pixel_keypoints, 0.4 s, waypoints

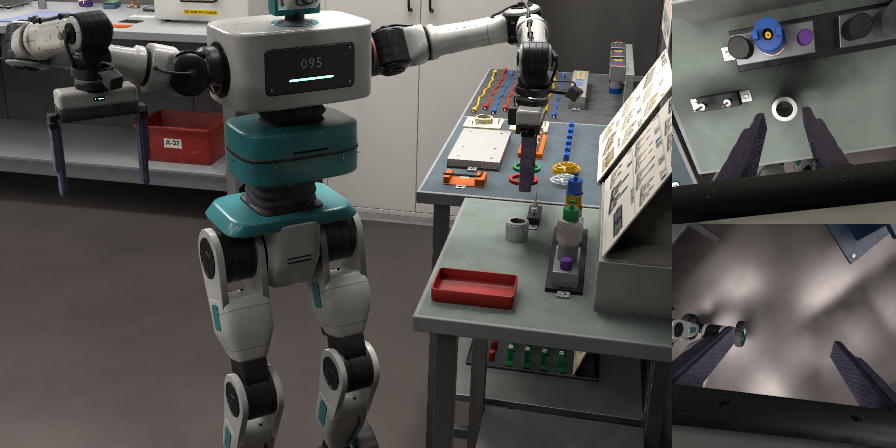R -398 -72 1612, 1 93 37, -89 17 -42, 128. L 396 -88 1945, 1 93 36, -28 35 -89, 48. Base. Camera 771, -1 -93 -37

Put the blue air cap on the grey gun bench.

R263335500 L720318483709410485721397482 B500500500
